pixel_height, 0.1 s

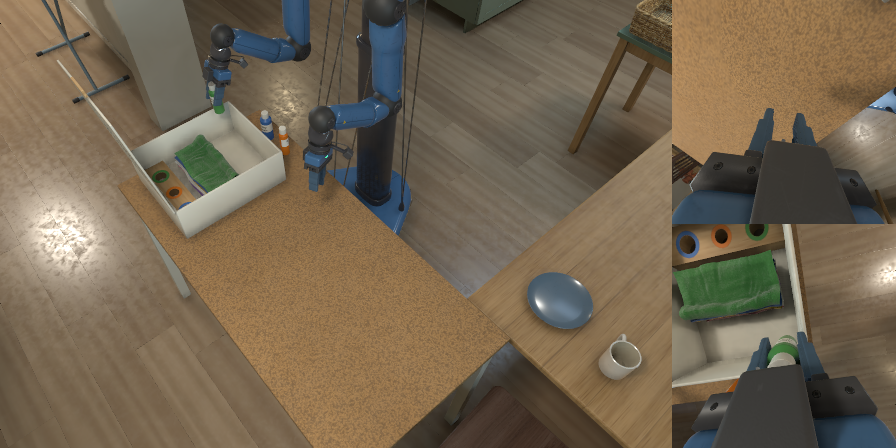R -444 1196 1420, -28 93 -23, -63 0 77, 37. L -87 1239 1068, -11 97 -24, 42 26 87, 30. Base. Camera 1408, -2 81 59, 100 2 0

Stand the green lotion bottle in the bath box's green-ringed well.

R203104213499500501498 L316183169 B500500500
